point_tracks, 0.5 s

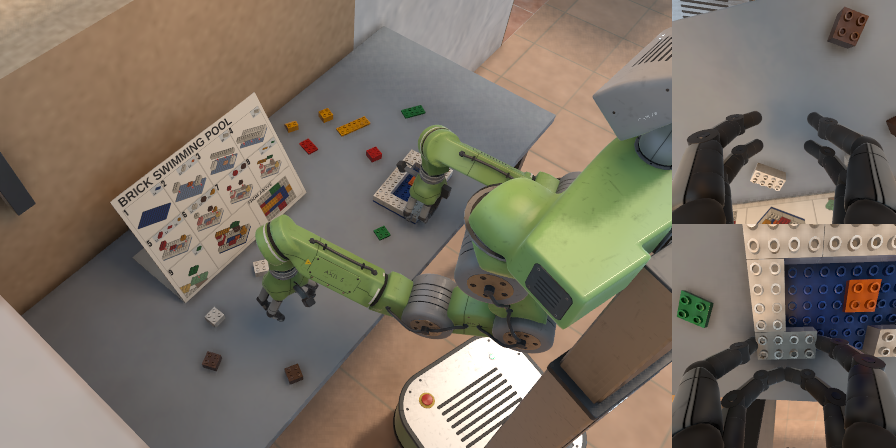R 218 -31 1508, -2 55 83, 57 -68 46, 56, tips 18 -33 146, 18 39 146, -18 5 139, -18 -5 139. L -103 171 1312, 0 56 83, -79 51 -35, 50, tips 19 33 146, 18 -33 146, -18 -33 146, -18 33 147. Base. Camera 1249, 0 -57 -82
0: (428.9, 181.8, 1.408)
1: (413.8, 221.0, 1.490)
2: (429.1, 200.8, 1.525)
3: (0.018, -0.033, 0.146)
4: (0.018, 0.039, 0.146)
5: (-0.018, 0.005, 0.139)
6: (-0.018, -0.005, 0.139)
10: (284.2, 274.2, 1.213)
11: (274.8, 310.0, 1.300)
12: (300.9, 292.5, 1.324)
13: (0.019, 0.033, 0.146)
14: (0.018, -0.033, 0.146)
15: (-0.018, -0.033, 0.146)
16: (-0.018, 0.033, 0.147)
base: (0.000, 0.000, 0.000)

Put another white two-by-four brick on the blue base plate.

0: (428.5, 180.8, 1.408)
1: (414.3, 220.9, 1.488)
2: (429.7, 200.5, 1.524)
3: (0.019, -0.035, 0.146)
4: (0.018, 0.040, 0.146)
5: (-0.018, 0.006, 0.140)
6: (-0.018, -0.006, 0.139)
10: (283.6, 273.8, 1.214)
11: (274.3, 309.7, 1.301)
12: (300.5, 292.1, 1.325)
16: (-0.018, 0.033, 0.146)
